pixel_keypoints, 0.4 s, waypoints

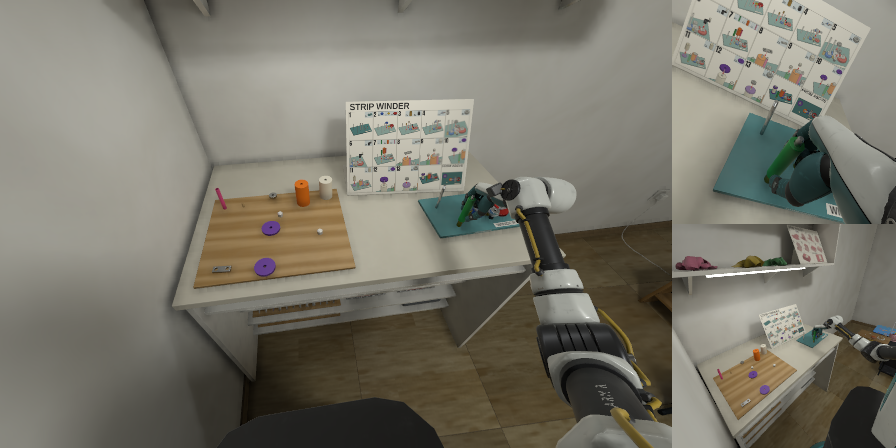R 382 -34 761, -25 57 78, -2 -81 59, 13, tips 15 28 124, 15 67 126, 6 43 68, -10 42 59, -22 41 53. Base. Head -8 43. Camera 598, 0 -69 -72

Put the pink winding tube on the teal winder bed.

R675391398643453406637436416t500499500m500500505r500499506l500499505 B500500500
